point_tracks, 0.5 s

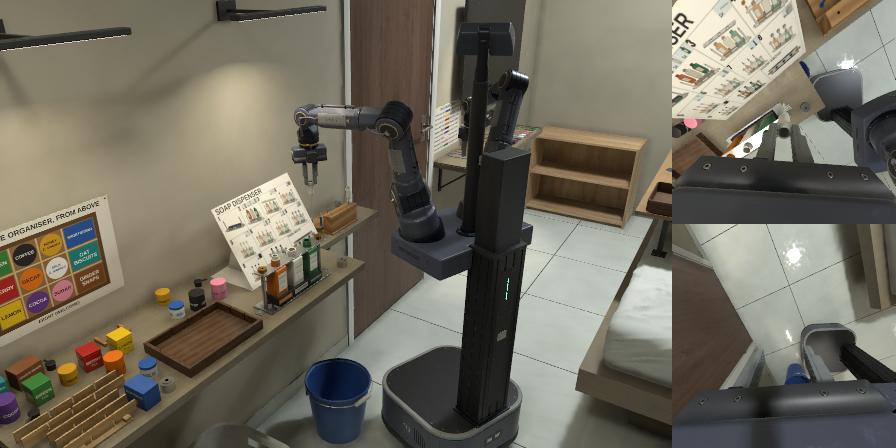R 597 -306 2549, 2 91 41, 59 32 -74, 55. L -87 -147 1934, 3 91 42, 97 -13 22, 19. Base. Camera 982, -2 -91 -41
0: (470.6, 128.3, 2.500)
1: (462.1, 152.6, 2.577)
2: (474.9, 156.5, 2.522)
10: (307.9, 145.6, 1.884)
11: (315.1, 179.0, 1.939)
12: (303.8, 180.3, 1.930)
base: (0.000, 0.000, 0.000)

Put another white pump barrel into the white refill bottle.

0: (470.6, 128.3, 2.500)
1: (462.1, 152.6, 2.577)
2: (475.0, 156.5, 2.521)
10: (292.0, 151.1, 1.753)
11: (296.7, 186.8, 1.808)
12: (291.4, 188.3, 1.797)
